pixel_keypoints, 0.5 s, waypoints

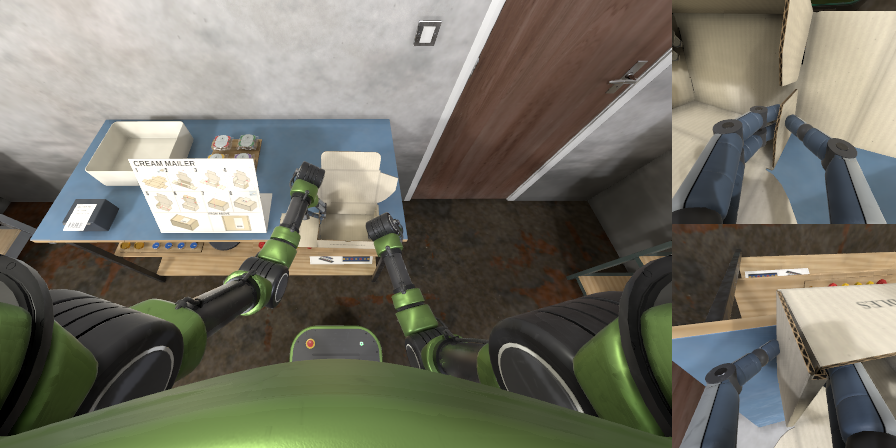R 159 39 965, -21 12 97, -98 0 -21, 4, tips 0 -11 144, 12 10 146, -12 9 145. L -67 -35 963, 35 44 83, -94 15 31, 1, tips 0 9 146, 12 -9 147, -12 -9 147. Base. Head 0 62. Camera 1696, 0 -47 -88

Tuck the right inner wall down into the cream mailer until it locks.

R552509501541513499538513502t500518492i500487494m500481490 L468461500480486498483484502t500477486i500520490m500519490 B500500500
